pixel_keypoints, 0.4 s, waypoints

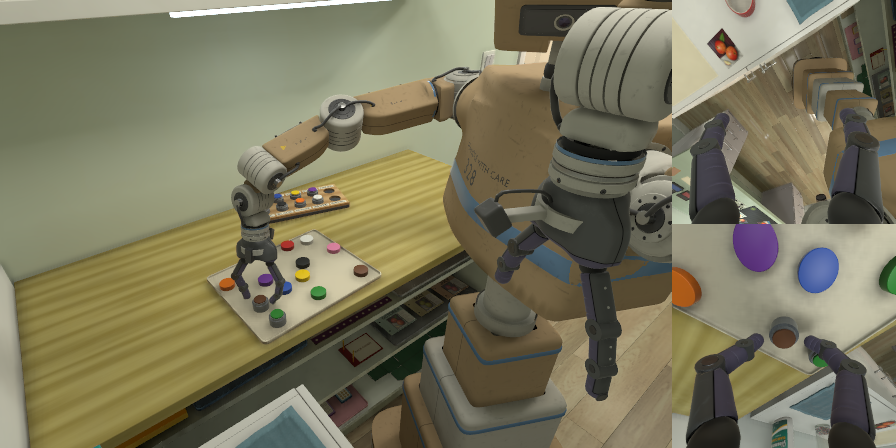R -175 164 932, -1 93 37, 96 11 -25, 47, tips 0 -32 146, 0 32 147. L 202 92 396, 3 85 52, -17 -51 84, 126, tips 0 75 146, 0 -74 147. Base. Camera 661, -3 -85 -52

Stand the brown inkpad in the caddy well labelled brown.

R420541507413609504434613508t500507500i500491500 L740481500666571500759734499
